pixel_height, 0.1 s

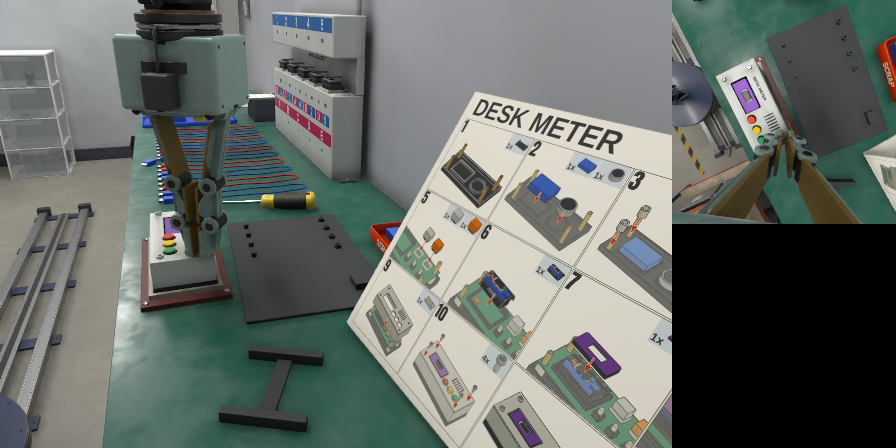R -167 267 573, 0 100 0, 97 0 -25, 7. Base. Camera 346, 1 40 92, 100 -1 0

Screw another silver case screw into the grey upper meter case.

R200236078500539500493
